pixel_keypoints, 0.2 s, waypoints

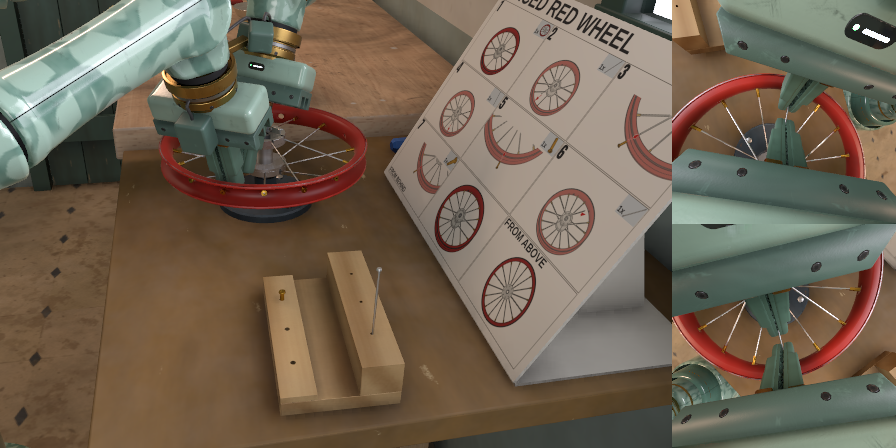R -117 -50 740, 8 65 75, 95 18 -26, 3. L -106 -72 769, -22 97 13, -95 -25 19, 0. Base. Camera 406, 3 -86 -50

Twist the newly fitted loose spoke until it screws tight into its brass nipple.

R370302499386429499401433500 L396253520401409503415405496 B500500500
